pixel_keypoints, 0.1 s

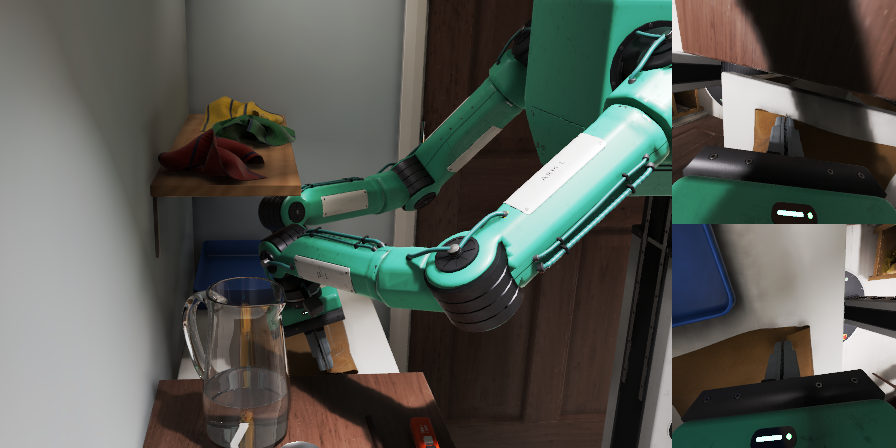R -40 166 1451, 29 90 31, 95 -31 1, 2. L -19 232 1245, 28 91 32, -95 30 -2, 2. Base. Camera 618, 2 -96 -30

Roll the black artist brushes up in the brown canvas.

R460543500472627500486620500 L467610500479706500497698500 B500500500
